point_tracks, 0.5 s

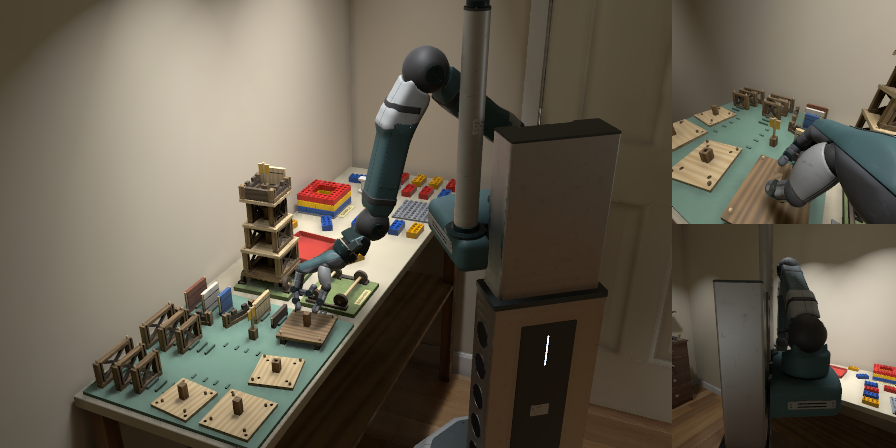R -65 184 1566, -18 98 -12, -95 -13 30, 13, tips 15 27 124, 16 67 125, 6 43 74. Base. Camera 931, -3 -90 -44
0: (315.6, 252.6, 1.581)
1: (313.0, 306.4, 1.561)
2: (299.2, 304.0, 1.571)
3: (0.015, 0.027, 0.124)
4: (0.016, 0.067, 0.125)
5: (0.006, 0.043, 0.074)
base: (0.000, 0.000, 0.000)

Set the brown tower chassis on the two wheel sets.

0: (316.5, 262.4, 1.592)
1: (313.9, 315.9, 1.572)
2: (300.2, 313.5, 1.582)
4: (0.016, 0.067, 0.126)
